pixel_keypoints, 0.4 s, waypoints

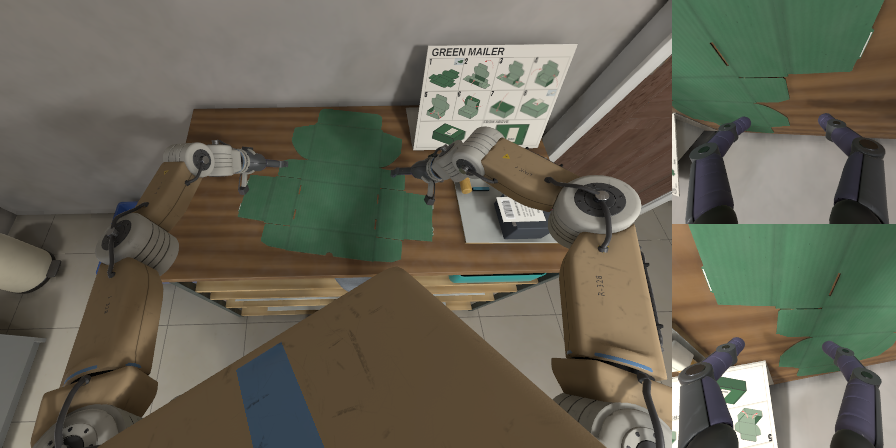R 220 -134 868, -15 -1 99, -98 -13 -15, 92, tips 0 -55 146, 0 54 147. L -197 -185 892, 29 -19 94, -95 -17 26, 80, tips 0 49 146, 0 -48 147. Base. Camera 810, 0 -42 -91

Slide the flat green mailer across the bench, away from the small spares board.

R588435564588447555551439555t500499500i500500500 L415422563421417555452424555t500500500i500500500 B500500500
